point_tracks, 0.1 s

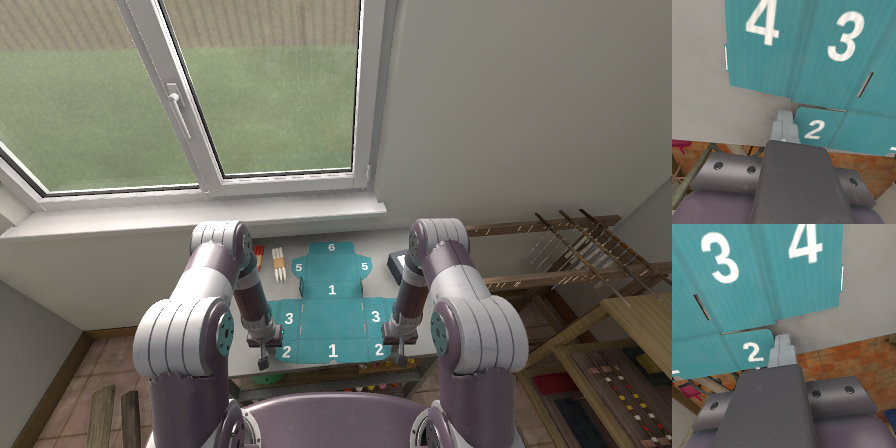R 185 391 804, 0 73 68, 100 -1 1, 0. L -204 396 800, 0 73 69, 100 -1 1, 0. Base. Camera 853, 0 -72 -69
0: (399.3, 328.8, 0.722)
1: (389.7, 345.5, 0.804)
2: (395.9, 345.3, 0.804)
10: (263.4, 331.4, 0.717)
11: (274.0, 347.6, 0.800)
12: (267.6, 347.7, 0.800)
base: (0.000, 0.000, 0.000)

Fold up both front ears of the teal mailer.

0: (397.9, 329.4, 0.721)
1: (388.3, 345.9, 0.803)
2: (394.6, 345.8, 0.803)
10: (264.9, 331.4, 0.714)
11: (275.4, 347.5, 0.797)
12: (269.0, 347.7, 0.796)
